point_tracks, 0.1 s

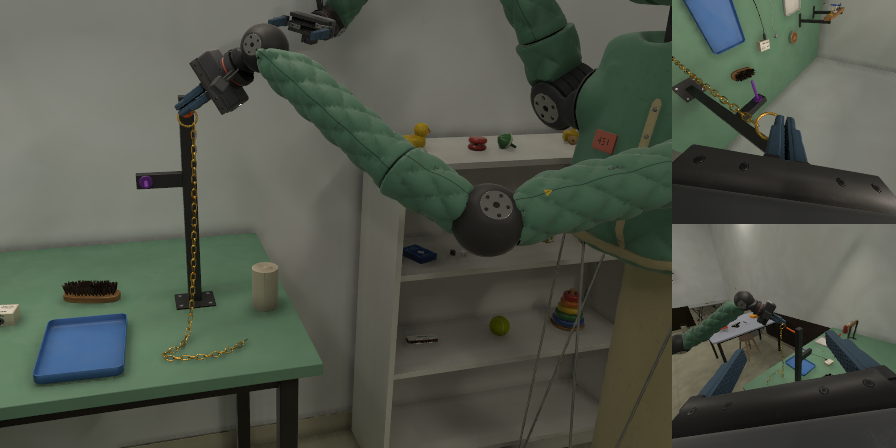R -105 -473 1593, -45 36 -82, -88 -34 33, 110. L -294 -225 1265, -80 43 42, -52 -84 -12, 3. Camera 707, 3 -94 -34
0: (315.4, 23.3, 1.691)
1: (315.2, 35.3, 1.571)
2: (269.4, 22.1, 1.615)
10: (228.1, 73.8, 1.215)
11: (179.7, 101.7, 1.264)
12: (186.2, 111.7, 1.266)

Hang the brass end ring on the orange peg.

0: (315.4, 23.2, 1.691)
1: (315.2, 35.3, 1.571)
2: (269.5, 22.1, 1.614)
10: (227.6, 69.5, 1.222)
11: (179.2, 97.7, 1.269)
12: (185.5, 106.6, 1.274)
